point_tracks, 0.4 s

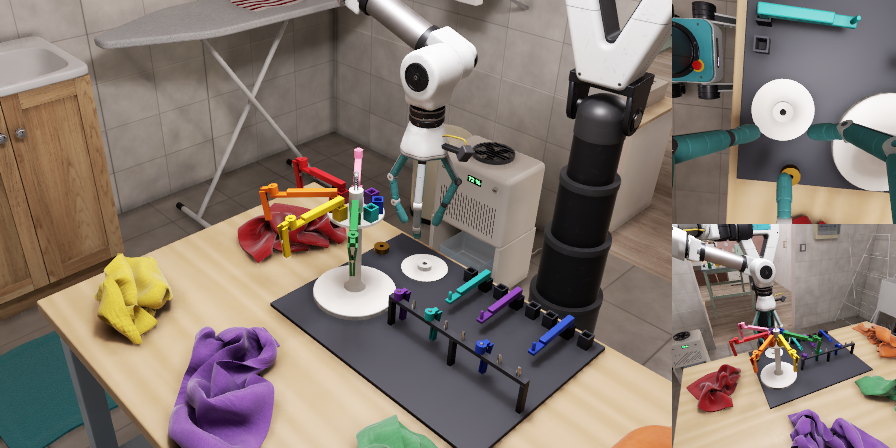R 153 -1 1303, 0 85 53, -95 17 -26, 52, tips 0 -32 199, 28 16 199, -28 16 200. Base. Camera 803, 0 -84 -54
0: (422.4, 164.3, 1.239)
1: (436.0, 219.2, 1.312)
2: (400.1, 225.7, 1.294)
3: (0.000, -0.032, 0.199)
4: (0.028, 0.016, 0.199)
5: (-0.028, 0.016, 0.200)
base: (0.000, 0.000, 0.000)

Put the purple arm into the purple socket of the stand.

0: (429.1, 197.1, 1.260)
1: (442.2, 249.3, 1.334)
2: (406.6, 255.5, 1.317)
